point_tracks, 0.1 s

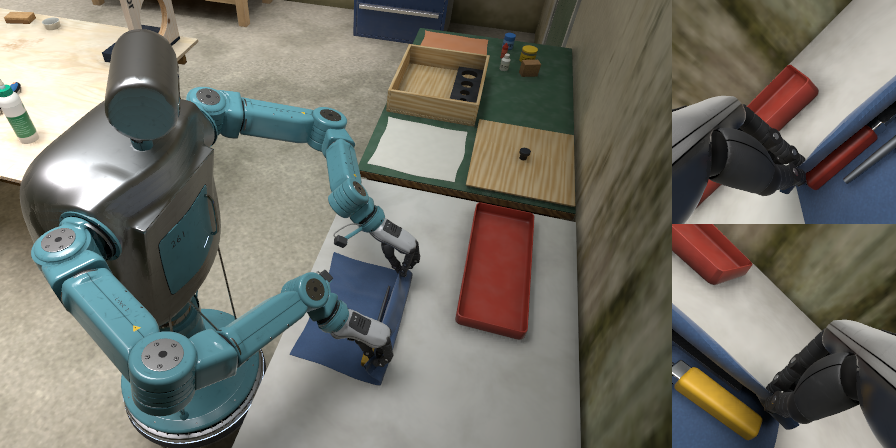R 82 266 1017, 19 72 66, 93 8 -36, 0, tips 14 38 125, 21 49 125, 3 48 125. L 157 104 1177, 19 73 66, -93 -8 36, 0, tips 18 -39 125, 26 -50 126, 4 -48 125. Base. Camera 962, 0 -70 -72
0: (366.8, 319.2, 0.937)
1: (371.0, 353.9, 1.021)
2: (380.5, 355.6, 1.013)
3: (0.014, 0.038, 0.125)
4: (0.021, 0.049, 0.125)
5: (0.003, 0.048, 0.125)
10: (396.3, 230.7, 1.098)
11: (397.9, 267.1, 1.180)
12: (406.3, 268.1, 1.173)
13: (0.018, -0.039, 0.125)
14: (0.026, -0.050, 0.126)
15: (0.004, -0.048, 0.125)
base: (0.000, 0.000, 0.000)

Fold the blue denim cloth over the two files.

0: (355.8, 317.5, 0.945)
1: (363.0, 352.7, 1.026)
2: (372.3, 354.2, 1.019)
3: (0.017, 0.062, 0.115)
4: (0.019, 0.034, 0.118)
5: (0.004, 0.043, 0.122)
10: (387.6, 229.4, 1.105)
11: (391.4, 266.1, 1.186)
12: (399.7, 266.9, 1.179)
13: (0.018, -0.063, 0.115)
14: (0.019, -0.034, 0.119)
15: (0.005, -0.043, 0.122)
